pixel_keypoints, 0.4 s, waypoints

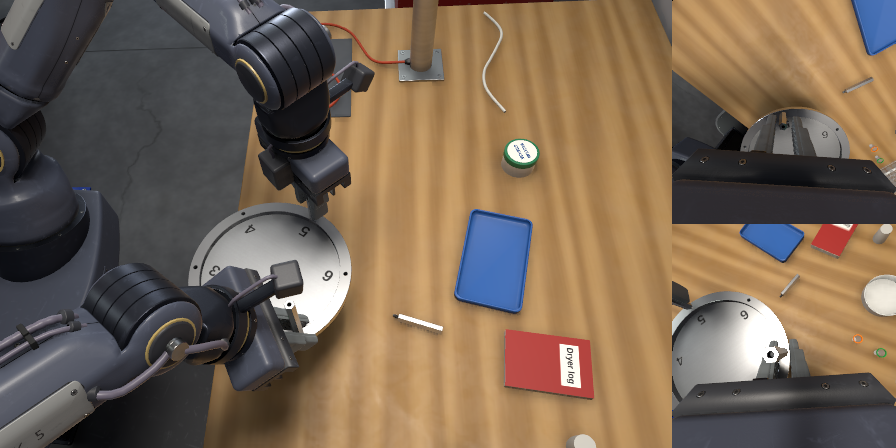R -39 121 605, 49 22 85, 43 79 -45, 14. L -30 -29 665, 6 52 85, 61 66 -44, 21. Camera 1547, -7 -53 -85

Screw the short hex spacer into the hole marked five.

R394652494459646491467669503 L463368501490462513458465488
